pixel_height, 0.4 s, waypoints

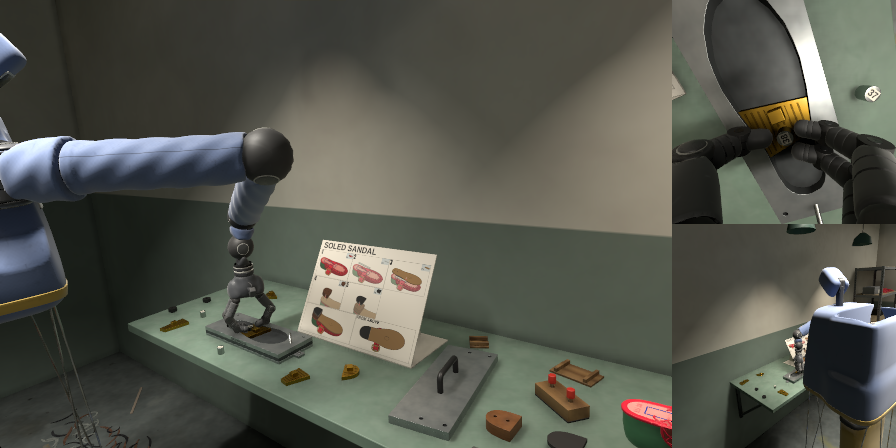R -313 588 1383, -1 100 1, -92 0 -39, 23, tips 0 -25 160, 15 21 161, -15 20 160. Base. Camera 620, -2 20 98, 100 8 0

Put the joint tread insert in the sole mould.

R248322049500501500505t500499499i500504500m500504500
